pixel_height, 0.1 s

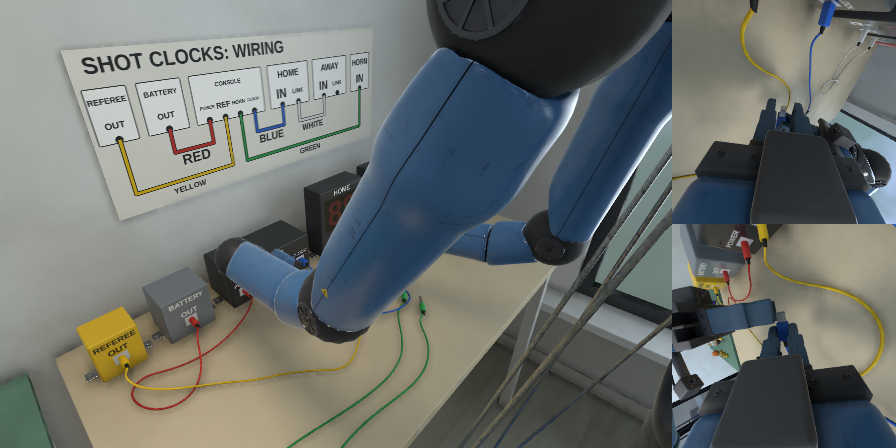R -50 569 692, -72 66 -20, 50 70 50, 15. L -89 561 704, 50 71 50, 50 -71 50, 24. Base. Camera 640, -1 49 87, 100 3 0

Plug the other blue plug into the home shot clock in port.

R320289072500500499485 L293284100496498506500 B500500500
